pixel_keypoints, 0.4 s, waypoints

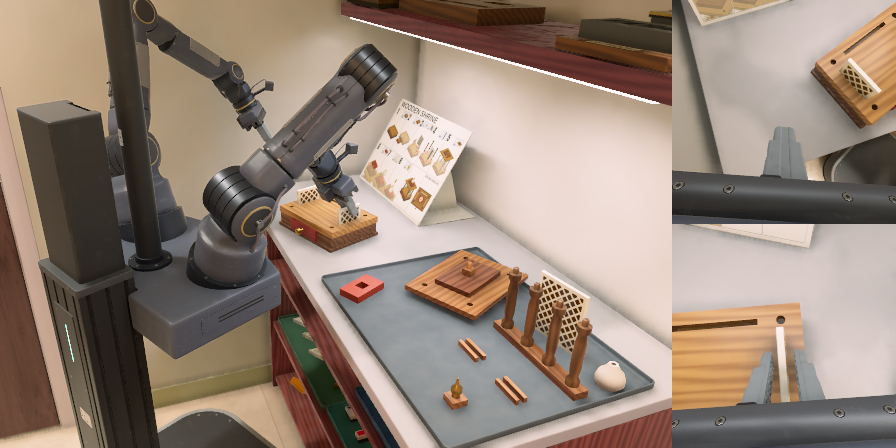R 35 -38 1532, 40 63 66, 65 32 -69, 21. L -190 -237 1729, 49 78 38, -4 46 -89, 0. Base. Camera 707, 1 -91 -42

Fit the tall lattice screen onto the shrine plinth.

R498411484512457484523464483 L412326500 B500500500
